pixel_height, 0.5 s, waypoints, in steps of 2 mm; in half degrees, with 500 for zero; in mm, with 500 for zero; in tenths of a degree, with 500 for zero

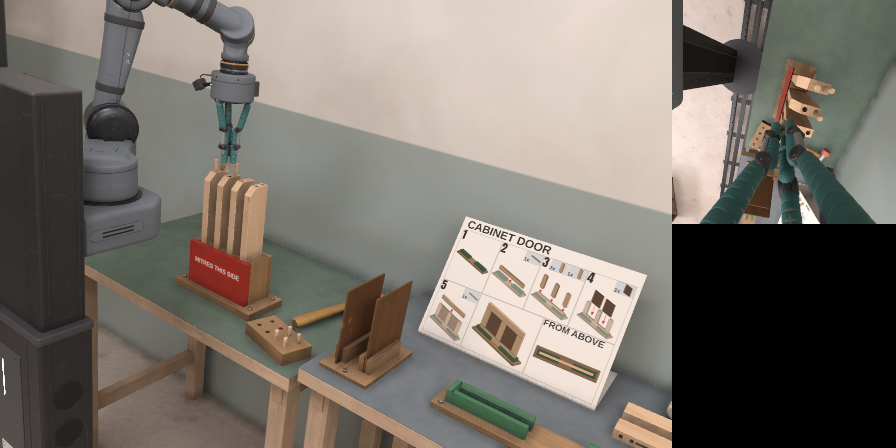R -208 405 1477, 0 100 -2, -37 2 93, 8. Base. Camera 1503, 4 34 94, 99 -12 0

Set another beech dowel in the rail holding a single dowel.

R230155545501495500497 B500500500
